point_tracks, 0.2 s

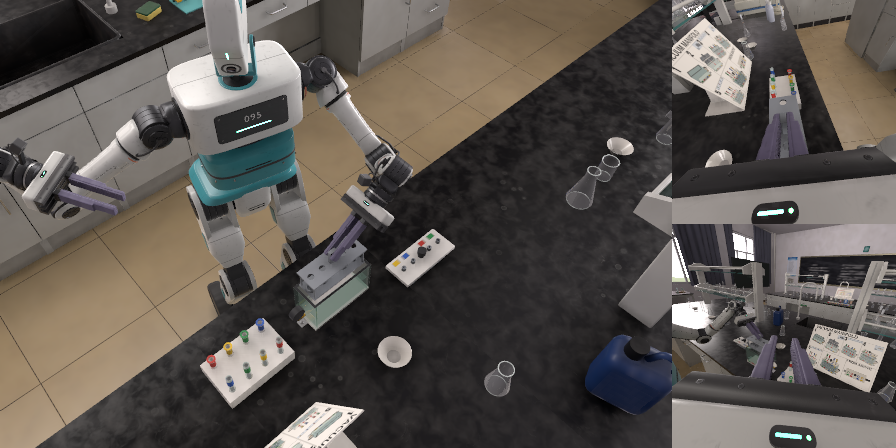R -468 -46 1177, 95 30 0, -26 81 -52, 26. L -9 74 1380, -61 79 11, -67 -59 45, 11. Base. Camera 1357, 1 -62 -79
0: (59.9, 184.1, 1.177)
1: (118.9, 192.6, 1.189)
2: (108.7, 209.9, 1.164)
10: (361.2, 214.6, 1.366)
11: (327.3, 248.8, 1.387)
12: (335.8, 256.5, 1.373)
base: (0.000, 0.000, 0.000)

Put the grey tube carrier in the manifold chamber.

0: (60.0, 184.1, 1.177)
1: (118.9, 192.6, 1.189)
2: (108.8, 209.9, 1.164)
10: (361.7, 216.2, 1.371)
11: (329.4, 251.6, 1.389)
12: (334.8, 256.5, 1.380)
